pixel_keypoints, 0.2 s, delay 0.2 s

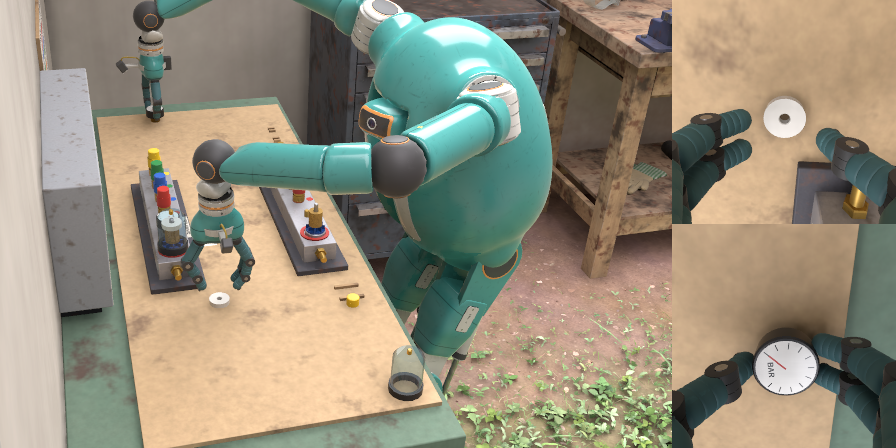R -446 -282 2221, -5 86 52, -33 -50 80, 37, tips 0 -27 146, 12 26 147, -12 27 147. L -205 99 1585, -4 85 52, -96 11 -26, 44, tips 0 31 146, 12 -30 146, -12 -30 147. Base. Camera 973, 5 -85 -52

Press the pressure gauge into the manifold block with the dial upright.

R316257498321331501318321496t500511497i500492498m500492498 L381496501364587500402579501t500500500i500500500m500500500 B500500500
